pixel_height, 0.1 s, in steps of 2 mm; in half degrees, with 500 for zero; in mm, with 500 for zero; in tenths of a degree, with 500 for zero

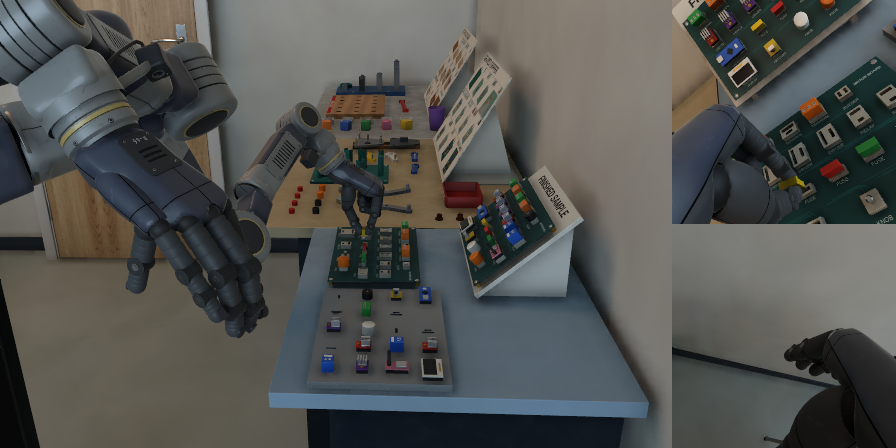R -123 257 486, 0 100 0, 90 0 -44, 96, tips 15 -12 123, 21 106 124, 4 106 125, -13 107 122, -28 104 102. L 44 504 1205, 4 100 -2, -100 4 7, 0, tips 15 -37 124, 17 -52 125, 7 -45 63, -10 -42 57, -22 -42 51. Base. Camera 1355, -1 38 93, 100 3 0

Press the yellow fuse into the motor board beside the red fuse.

R192293549 L364228425501500500501t502489496i502511496m500500500r500500500l500500500 B500500500
